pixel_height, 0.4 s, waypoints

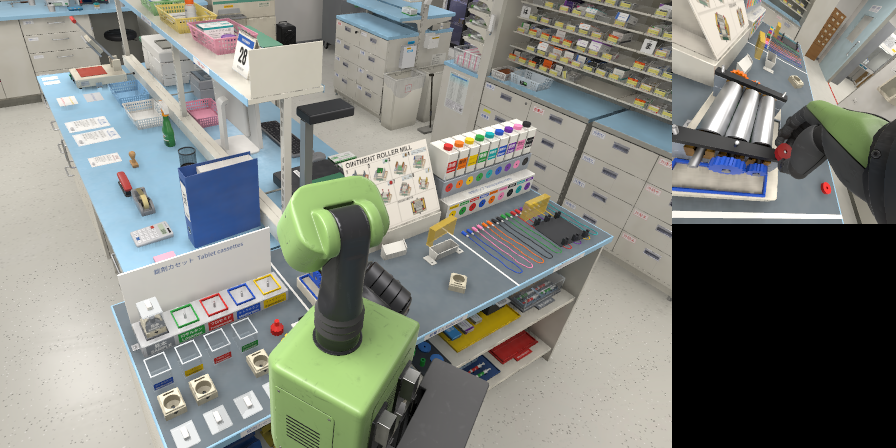R 53 1072 1178, -2 100 6, 96 0 28, 17, tips 8 31 123, 25 60 124, 6 66 125, -10 43 56. Base. Camera 1209, 3 58 81, 100 -5 0

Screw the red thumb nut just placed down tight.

R334279138506512502485t518529488i496488496m499483493r500499501 B500500500
